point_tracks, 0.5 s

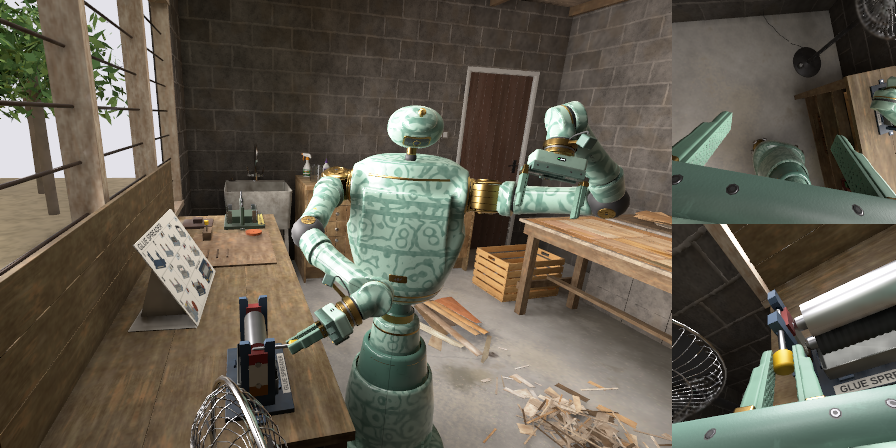R -90 257 794, -86 45 -23, -26 -1 96, 20. L 476 -38 845, -26 96 -10, -96 -25 14, 110. Base. Camera 616, 4 -96 -27
0: (341.3, 315.5, 0.822)
1: (294.3, 347.3, 0.775)
2: (291.3, 341.3, 0.813)
10: (556.8, 156.0, 0.858)
11: (516.5, 199.2, 0.854)
12: (576.2, 213.0, 0.836)
base: (0.000, 0.000, 0.000)

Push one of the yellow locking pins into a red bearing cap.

0: (323.5, 317.8, 0.813)
1: (274.0, 348.2, 0.776)
2: (273.0, 345.1, 0.795)
10: (556.0, 155.9, 0.857)
11: (515.7, 199.2, 0.854)
12: (575.5, 213.0, 0.835)
